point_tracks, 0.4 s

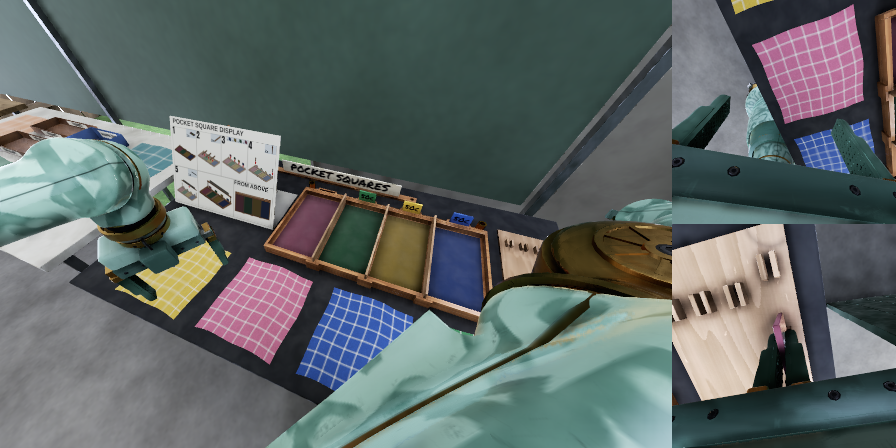R 642 111 627, 5 55 83, 94 26 -23, 5. L -261 88 400, 0 67 74, 82 -43 39, 110. Base. Head -35 48. Camera 1389, 0 -67 -74
0: (608.4, 242.3, 0.527)
1: (561.8, 261.6, 0.630)
2: (572.5, 264.4, 0.624)
10: (144.6, 228.9, 0.311)
11: (224.1, 255.2, 0.425)
12: (145.1, 293.2, 0.375)
base: (0.000, 0.000, 0.000)
head: (-0.613, 0.839)

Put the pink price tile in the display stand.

0: (614.2, 238.3, 0.516)
1: (566.9, 258.9, 0.618)
2: (575.7, 261.2, 0.614)
10: (144.5, 229.0, 0.311)
11: (224.0, 255.2, 0.425)
12: (145.0, 293.2, 0.375)
